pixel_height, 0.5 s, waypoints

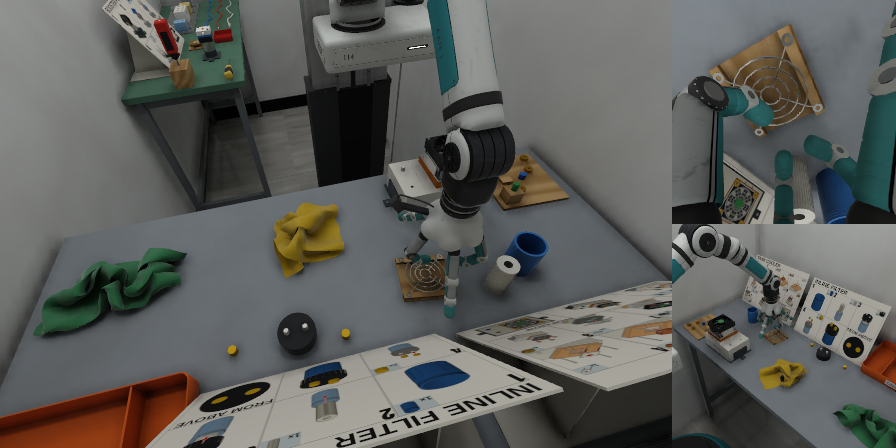R 173 516 337, 0 100 0, 98 0 22, 38, tips 0 -28 133, 111 -36 131, 16 22 132, -16 22 133, -111 -36 131. Base. Camera 578, -4 76 64, 100 6 0

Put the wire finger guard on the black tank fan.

R438273016500519500499t500502500i502499498m500500500r501499500l498499498 B500500500
